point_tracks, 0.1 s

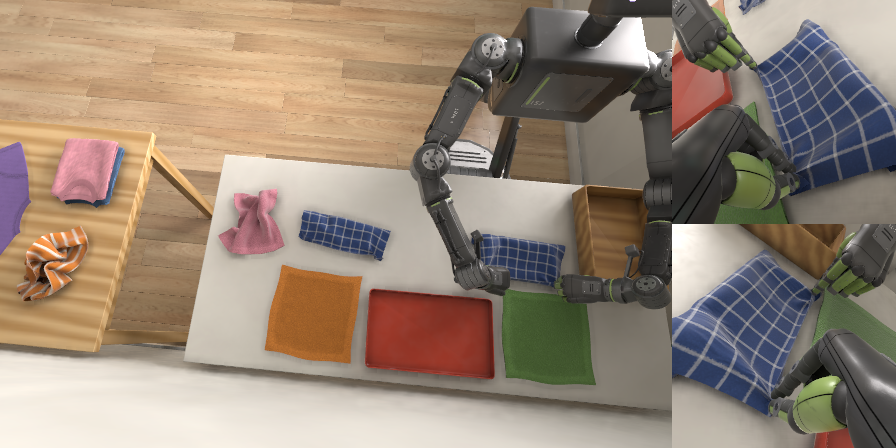R 441 153 1096, 1 18 98, 100 9 -3, 0, tips 14 39 125, 17 49 125, 7 45 63, -10 43 56, -22 42 51. L 658 175 1088, 2 19 98, 99 10 -4, 0, tips 15 -40 125, 17 -52 126, 6 -45 63, -10 -43 56, -22 -41 51. Base. Camera 1125, 0 -29 -96
0: (501.3, 272.9, 0.978)
1: (480.5, 274.4, 1.096)
2: (487.3, 275.1, 1.095)
3: (0.014, 0.039, 0.125)
4: (0.017, 0.049, 0.125)
5: (0.007, 0.045, 0.063)
6: (-0.010, 0.043, 0.056)
7: (-0.022, 0.042, 0.051)
10: (585.1, 281.2, 0.970)
11: (562.3, 283.0, 1.088)
12: (555.3, 282.3, 1.088)
13: (0.015, -0.040, 0.125)
14: (0.017, -0.052, 0.126)
15: (0.006, -0.045, 0.063)
16: (-0.010, -0.043, 0.056)
17: (-0.022, -0.041, 0.051)
base: (0.000, 0.000, 0.000)

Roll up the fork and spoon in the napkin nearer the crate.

0: (499.5, 270.0, 0.987)
1: (479.0, 274.6, 1.104)
2: (485.7, 275.3, 1.103)
3: (0.019, 0.074, 0.107)
4: (0.024, 0.018, 0.107)
6: (-0.011, 0.043, 0.056)
7: (-0.021, 0.041, 0.051)
10: (583.0, 278.3, 0.981)
11: (560.7, 283.2, 1.097)
12: (553.7, 282.5, 1.097)
13: (0.020, -0.073, 0.108)
14: (0.024, -0.018, 0.107)
17: (-0.021, -0.041, 0.051)
